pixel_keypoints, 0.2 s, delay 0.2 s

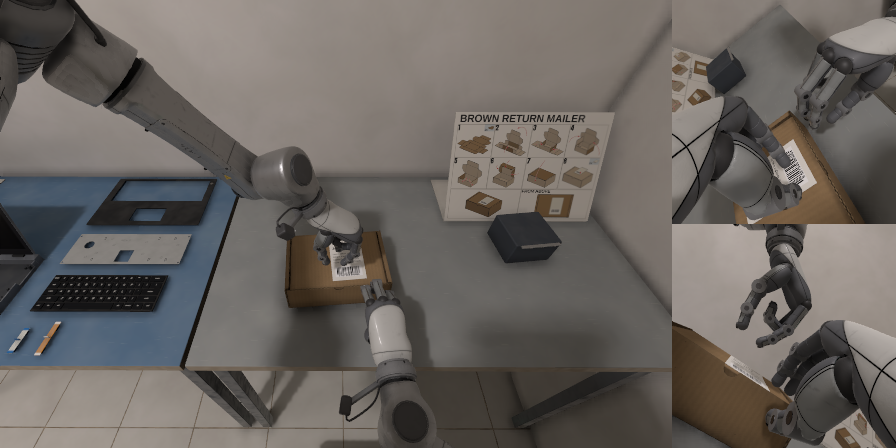R 70 159 633, -6 -16 99, -4 -99 -16, 24, tips 15 30 134, 26 70 135, 6 71 136, -11 43 71. L -1 76 640, -13 68 72, -99 -4 -14, 10, tips 16 -32 134, 17 -69 135, 7 -47 80, -11 -43 71. Base. Head 0 47. Camera 658, 0 -68 -73

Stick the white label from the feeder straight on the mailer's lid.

R558644486544620489543585487t500497500i500503500m501503499r500500500 L491488496476548496494549497t499504500i499496500m500500500r500500500 B500500500
